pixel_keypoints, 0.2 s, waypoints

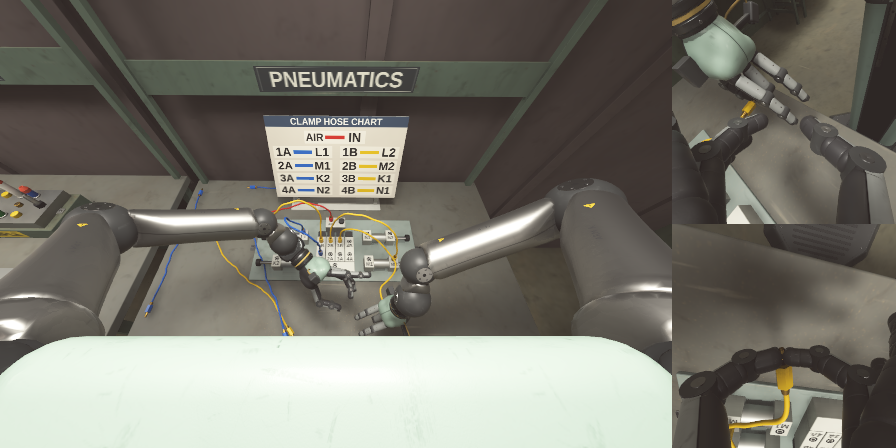R 158 283 684, -3 52 85, -96 22 -17, 0, tips 0 -11 129, 23 92 137, 0 7 131, -23 89 139. L 19 212 627, 69 72 8, -72 70 0, 29, tips 0 24 145, 23 -101 131, 0 -22 147, -23 -38 147. Base. Head 0 57. Camera 817, 0 -54 -84

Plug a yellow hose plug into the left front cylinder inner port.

R581622483570631488565636484t500511493i500497502m500485490r500500501 L495569497516623500532602500t500501500i500498499m500499500r500500500 B500500500
